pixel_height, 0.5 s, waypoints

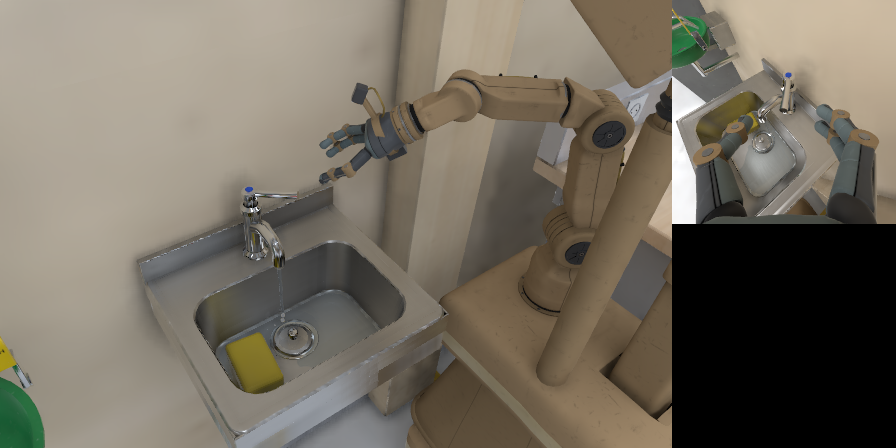R -3 512 726, -84 55 4, 5 0 100, 64, tips 0 -40 123, 10 39 123, -10 39 123. Camera 852, 1 66 75, 100 -2 0

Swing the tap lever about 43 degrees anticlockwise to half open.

done
